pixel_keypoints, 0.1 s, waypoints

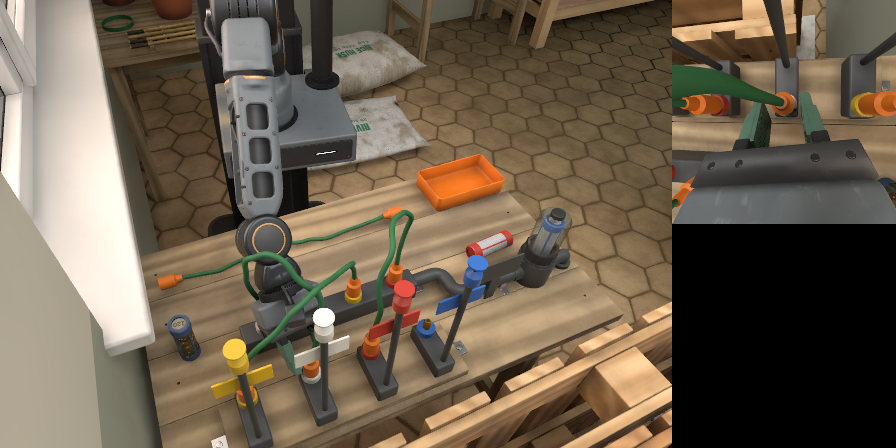R -43 198 728, 33 93 14, -86 36 -37, 38. Base. Camera 752, 1 -68 -73

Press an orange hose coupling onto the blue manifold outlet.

R438561497482659498448685498 B500500500
